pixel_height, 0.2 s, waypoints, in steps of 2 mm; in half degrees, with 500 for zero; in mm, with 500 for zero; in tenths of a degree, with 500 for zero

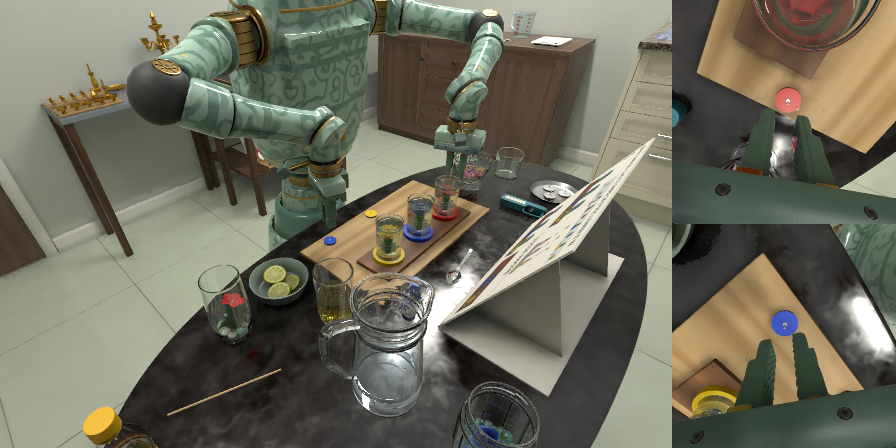R -40 485 701, -1 100 0, -36 -1 93, 17. L 283 479 870, 1 100 -1, -87 1 50, 18. Base. Camera 1300, -3 58 81, 100 5 0

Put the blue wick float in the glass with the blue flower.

R328223401 L454174411500500500500 B500500500
